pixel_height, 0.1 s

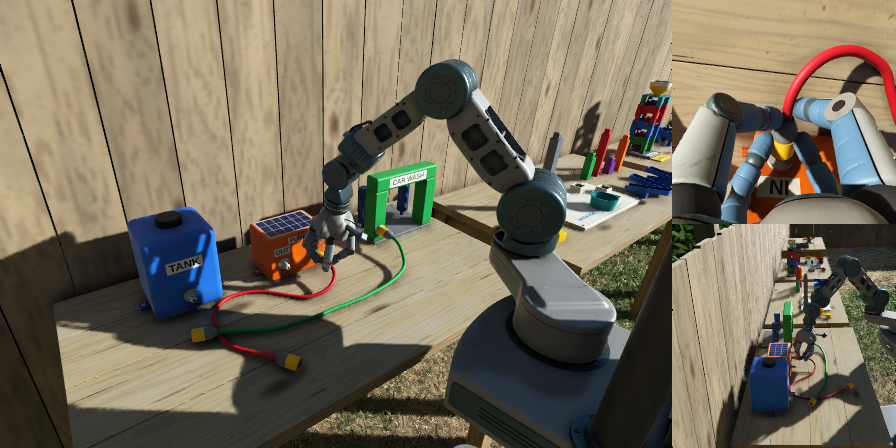R -17 572 920, -13 98 15, -99 -14 4, 22, tips 0 -15 154, 24 0 161, 0 26 158, -26 0 158. Base. Camera 630, 0 45 89, 100 -1 0

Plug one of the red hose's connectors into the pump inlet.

R323255059500500501485t500507497i492500497m500471485r526500487 B500500500
